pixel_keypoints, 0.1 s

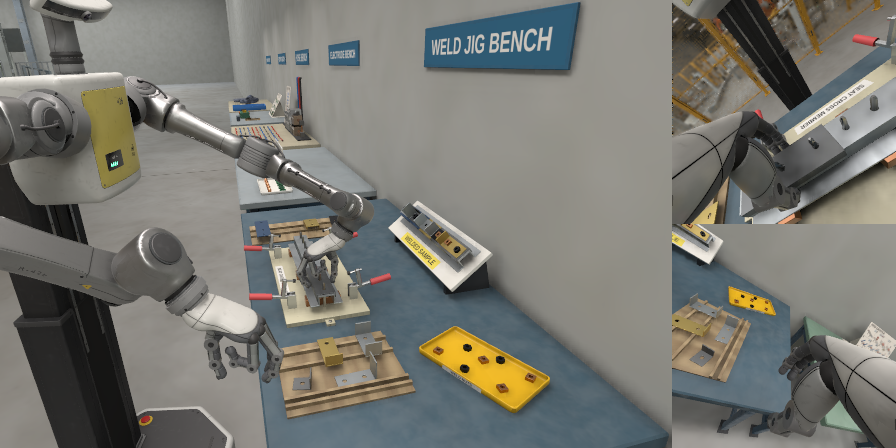R -148 235 690, 3 93 36, 100 -1 -6, 58, tips 13 14 134, 25 88 136, 6 88 136, -11 44 71. L -47 160 1227, 2 93 36, 97 -11 23, 54, tips 13 -15 134, 26 -86 136, 7 -86 136, -11 -46 61. Base. Camera 649, -3 -93 -36

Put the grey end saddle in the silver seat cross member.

R400620500386715500430715500t500500500m500501500r500500500 L481524500497579501468584499t499505500i500494500m500494500r500501506 B500500500
